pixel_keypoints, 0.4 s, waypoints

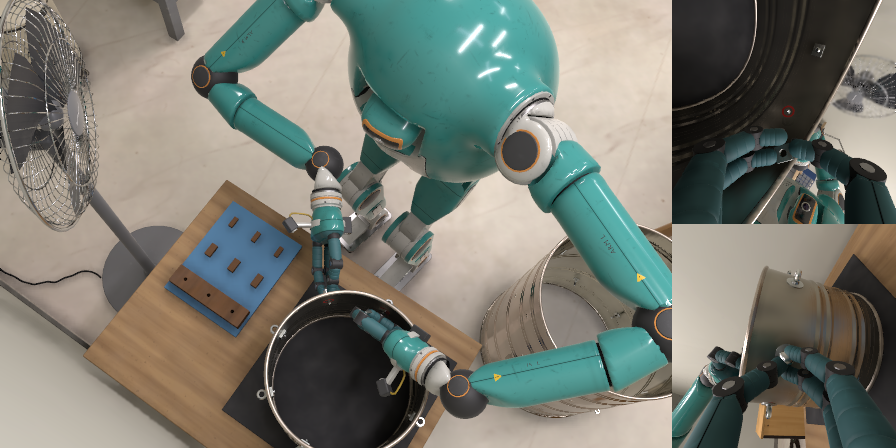R -10 116 1148, 5 97 -23, -33 23 91, 0, tips 0 -4 145, 12 8 148, -12 3 145. L 42 158 1103, -64 -41 65, -52 -39 -76, 6, tips 0 13 130, 12 -5 130, -12 -14 131. Base. Camera 1253, 4 -36 -93

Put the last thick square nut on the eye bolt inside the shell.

R488499500495593500492596500t500505498i500490496m500498500 L572690500521632502526636498t500498498i500500500m500504498 B500500500
